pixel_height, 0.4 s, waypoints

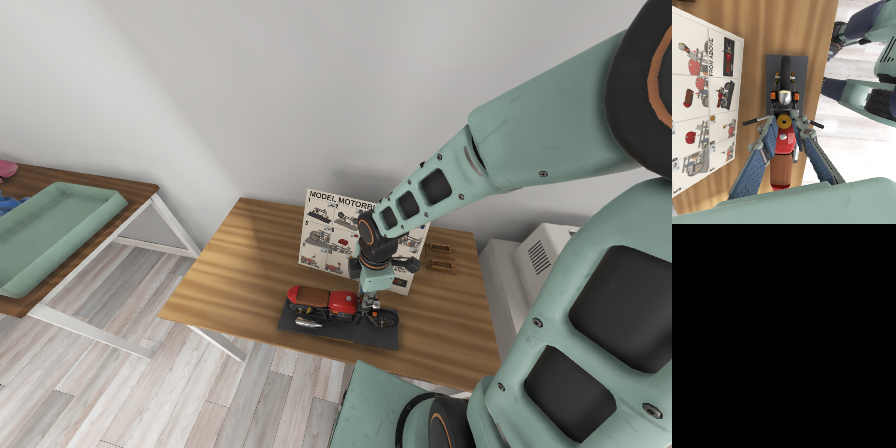R 78 589 262, -1 100 0, 15 0 -99, 25. Base. Camera 802, 0 76 65, 100 0 0

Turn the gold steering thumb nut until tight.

R365295213500432499509 B500500500
